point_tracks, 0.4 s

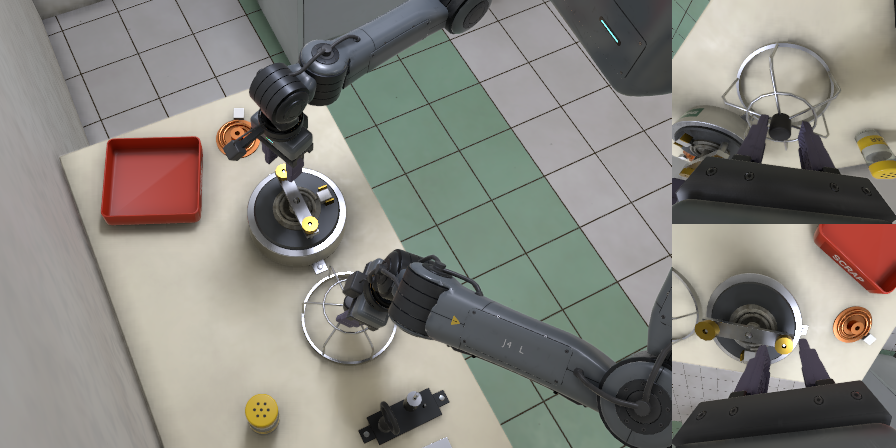R -91 -104 1246, -4 42 91, -74 -62 25, 41. L 26 134 1184, -35 28 89, -34 85 -40, 43. Base. Camera 1219, 4 -42 -91
0: (280.3, 125.2, 1.137)
1: (295.3, 173.6, 1.238)
2: (269.6, 152.1, 1.254)
10: (380.8, 290.5, 1.077)
11: (344.4, 322.1, 1.172)
12: (357.3, 287.6, 1.197)
base: (0.000, 0.000, 0.000)

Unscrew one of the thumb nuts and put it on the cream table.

0: (280.7, 132.4, 1.156)
1: (295.4, 179.5, 1.258)
2: (270.1, 158.3, 1.273)
10: (382.6, 284.5, 1.054)
11: (345.3, 317.2, 1.149)
12: (358.4, 282.2, 1.174)
